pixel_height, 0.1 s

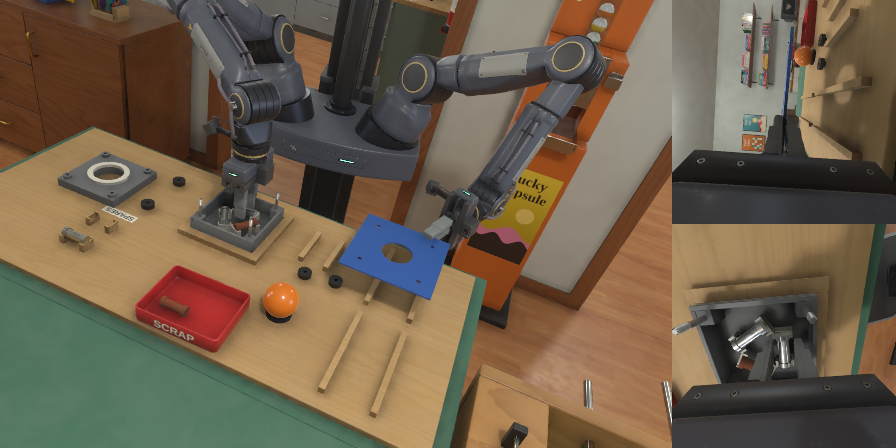R -72 594 814, 0 100 0, 37 0 93, 25. L 274 537 734, -66 0 -75, 0 100 0, 4. Base. Camera 634, 11 59 80, 98 -18 0

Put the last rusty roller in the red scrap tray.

R244205045 L428235097500500500496 B500500500
